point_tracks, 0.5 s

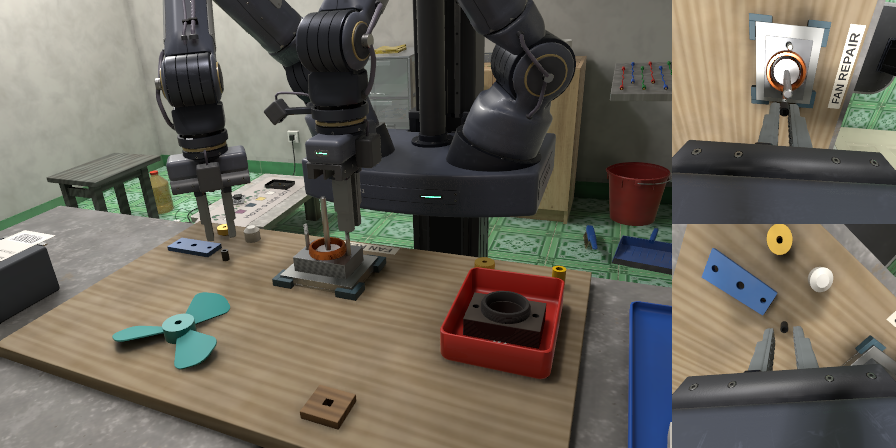R -176 9 822, 9 92 39, 97 -17 18, 22. L 18 -6 713, 9 91 39, 44 -39 81, 10. Base. Camera 386, -9 -91 -40
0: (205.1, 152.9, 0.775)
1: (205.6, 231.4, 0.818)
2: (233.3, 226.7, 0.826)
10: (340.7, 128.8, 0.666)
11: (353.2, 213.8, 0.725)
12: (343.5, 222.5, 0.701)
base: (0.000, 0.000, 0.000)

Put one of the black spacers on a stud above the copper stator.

0: (208.4, 170.3, 0.785)
1: (208.7, 246.9, 0.828)
2: (236.0, 242.1, 0.836)
10: (343.0, 153.9, 0.679)
11: (353.5, 236.9, 0.734)
12: (347.3, 243.1, 0.718)
